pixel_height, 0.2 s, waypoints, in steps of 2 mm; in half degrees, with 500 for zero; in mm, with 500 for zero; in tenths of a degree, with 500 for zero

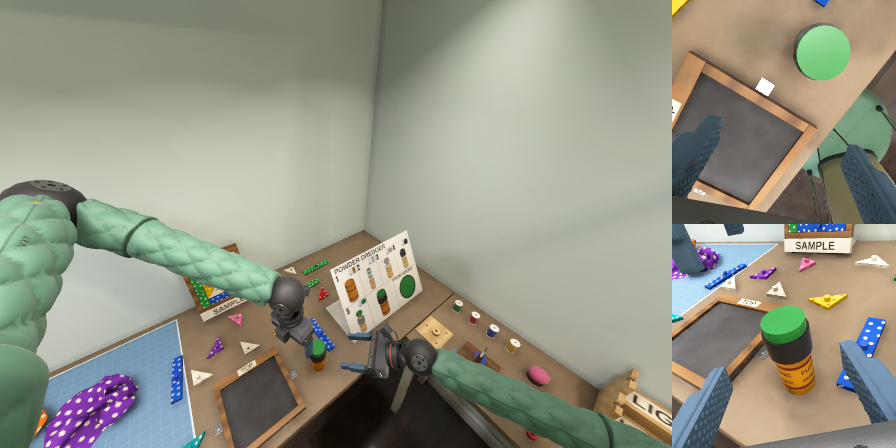R 38 698 358, -90 34 25, 27 0 96, 80. L -116 641 350, 0 100 0, 83 0 -56, 89. Base. Camera 1645, 0 55 84, 100 0 0

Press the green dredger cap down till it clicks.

done
